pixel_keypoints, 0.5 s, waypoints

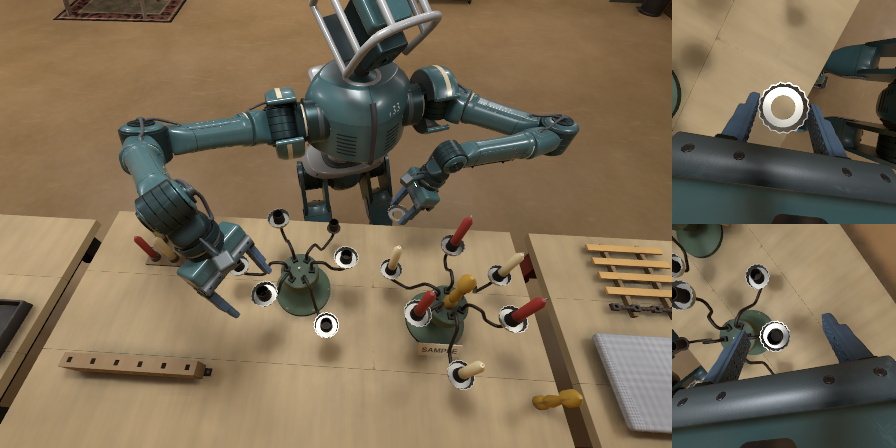R -158 118 561, 36 68 64, -48 73 -49, 85. L 178 -35 864, -42 58 70, -22 -81 54, 56. Base. Camera 846, 1 -56 -83

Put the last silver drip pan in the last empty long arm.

R371533500430561500394632500 L543444429520468444520499445 B500500500
